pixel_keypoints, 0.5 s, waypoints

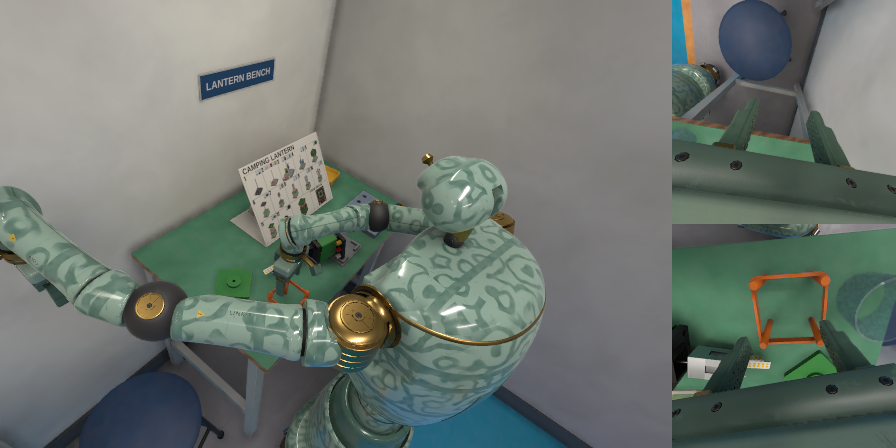R -136 164 980, -18 70 69, -43 57 -70, 77. L -568 133 681, -20 71 68, -80 -52 31, 54. Base. Camera 923, 20 -71 -67

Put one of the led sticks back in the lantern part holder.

R443525530442553513443565564 L193539500 B500500500
